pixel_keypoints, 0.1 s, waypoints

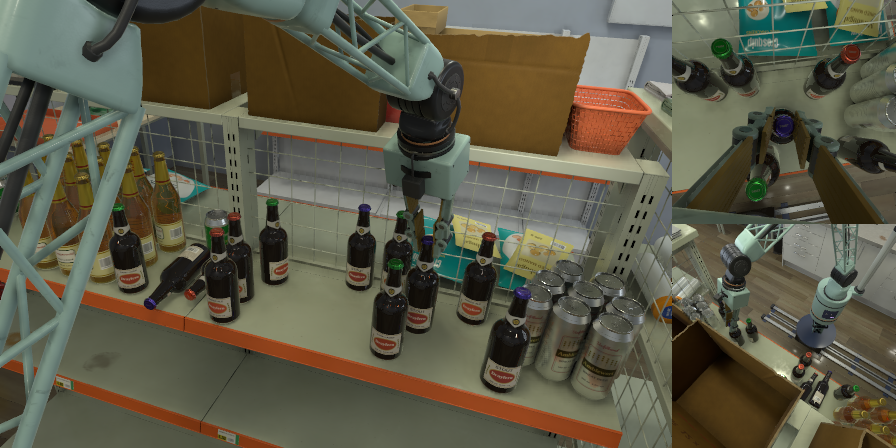R 181 34 913, 16 69 71, 83 29 -47, 28. Base. Camera 1668, 4 -87 -49

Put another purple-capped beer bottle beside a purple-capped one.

R567442526565506517575510532 B500500500
